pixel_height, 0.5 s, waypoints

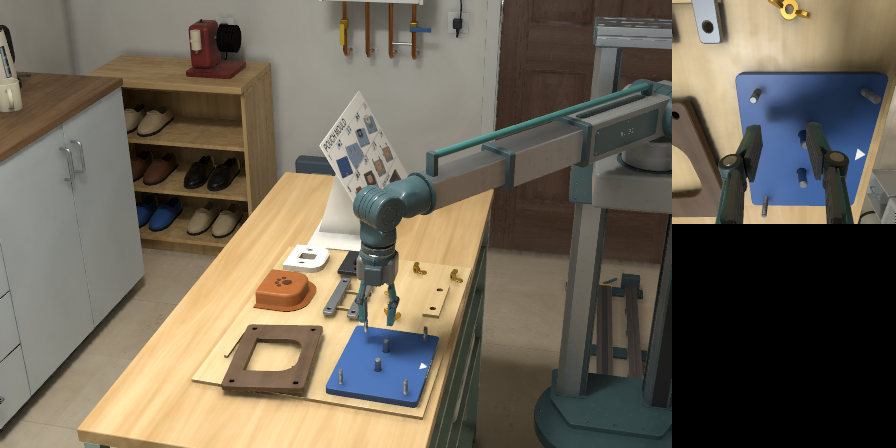R 61 915 1493, -1 100 1, 97 1 -25, 42. Base. Camera 996, -1 43 90, 100 2 0

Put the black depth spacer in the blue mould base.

R375261082499503500500 B500500500
